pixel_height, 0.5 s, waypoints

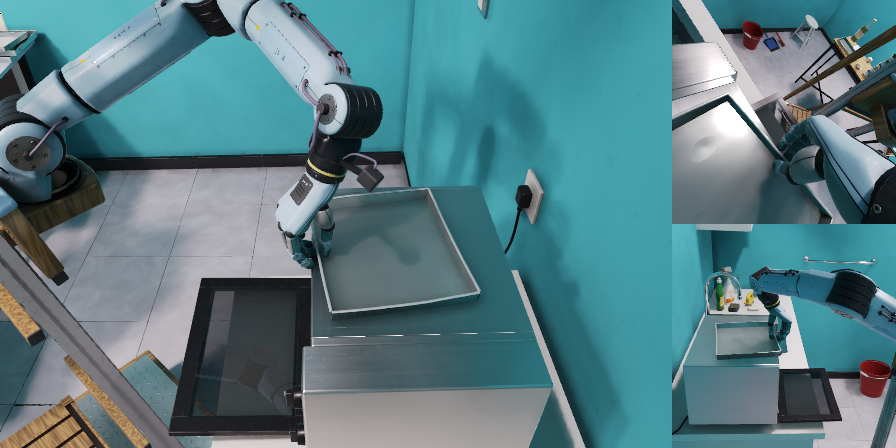R -34 616 664, 22 97 10, -87 24 -42, 7, tips 15 38 125, 21 67 126, 4 52 126, -13 52 122, -28 55 109. Camera 893, -1 64 77, 100 1 0

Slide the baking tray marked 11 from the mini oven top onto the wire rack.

R317252278500500500493t506542474i499473490m501486492r500502500l500501500
